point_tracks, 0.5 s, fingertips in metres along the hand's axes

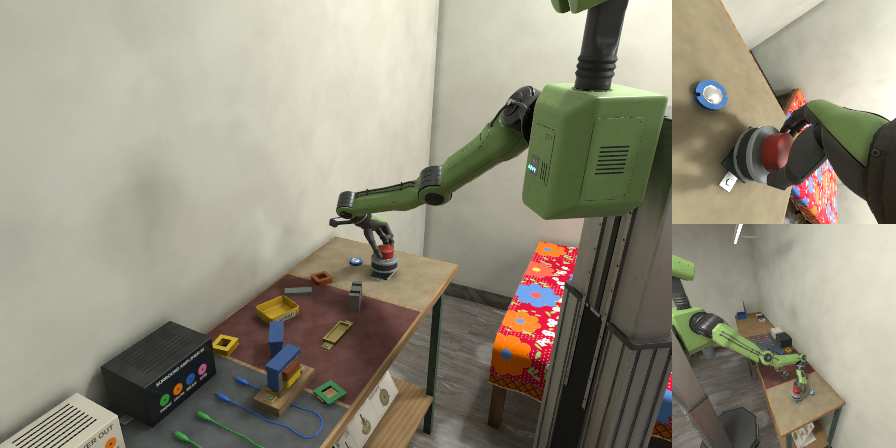R 159 86 1635, 44 89 11, 47 -33 82, 65, tips 15 7 125, 23 86 125, 6 87 126, -10 40 66. Camera 816, -1 -92 -40
0: (367.7, 216.6, 1.622)
1: (378.1, 254.0, 1.601)
2: (388.1, 244.4, 1.670)
3 thumb: (0.015, 0.007, 0.125)
4 index: (0.023, 0.086, 0.125)
5 middle: (0.006, 0.087, 0.126)
6 ring: (-0.010, 0.040, 0.066)

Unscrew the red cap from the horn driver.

0: (367.1, 217.3, 1.615)
1: (380.6, 252.9, 1.609)
2: (385.5, 245.7, 1.662)
3 thumb: (0.015, 0.013, 0.125)
4 index: (0.023, 0.079, 0.125)
5 middle: (0.006, 0.079, 0.125)
6 ring: (-0.010, 0.041, 0.066)
